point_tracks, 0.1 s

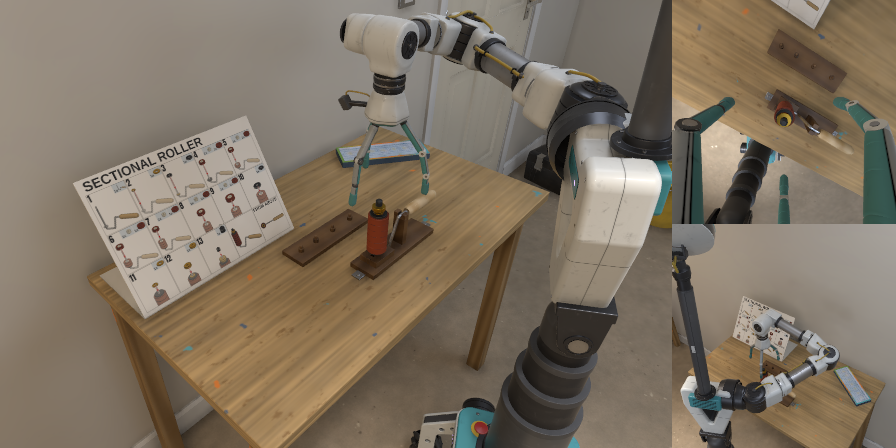R 94 -84 1054, -2 82 58, 67 -42 61, 167, tips 0 -90 200, 78 45 200, -78 45 200. Base. Camera 1555, 1 -80 -59
0: (384.3, 129.8, 0.985)
1: (350.6, 200.2, 0.997)
2: (406.1, 167.2, 1.112)
3: (0.000, -0.090, 0.200)
4: (0.078, 0.045, 0.200)
5: (-0.078, 0.045, 0.200)
base: (0.000, 0.000, 0.000)

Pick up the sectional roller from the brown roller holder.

0: (392.3, 125.9, 0.999)
1: (357.2, 191.5, 1.001)
2: (406.1, 170.7, 1.117)
3: (0.000, -0.079, 0.199)
4: (0.069, 0.040, 0.199)
5: (-0.069, 0.040, 0.199)
